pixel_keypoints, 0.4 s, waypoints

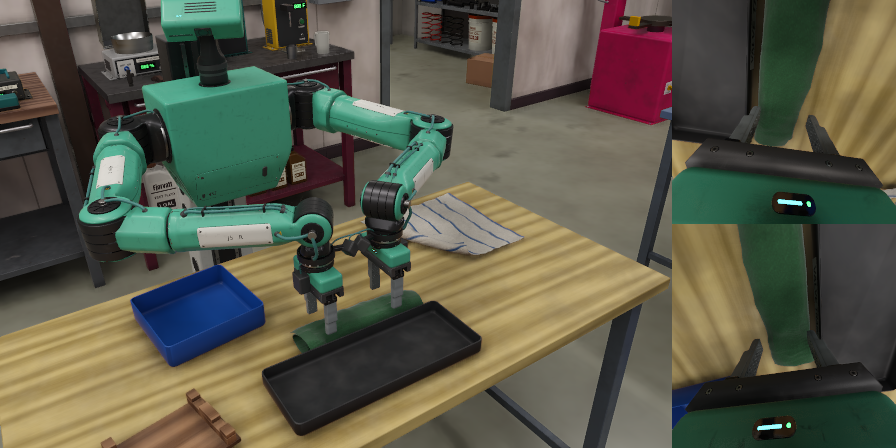R -29 180 1113, 5 88 47, 50 39 -78, 66. L 101 139 1176, 5 88 47, -49 -39 78, 68. Base. Camera 736, -4 -88 -48

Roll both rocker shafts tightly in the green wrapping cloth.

R481577514474636513495671514 L546542513536602510558631515 B500500500
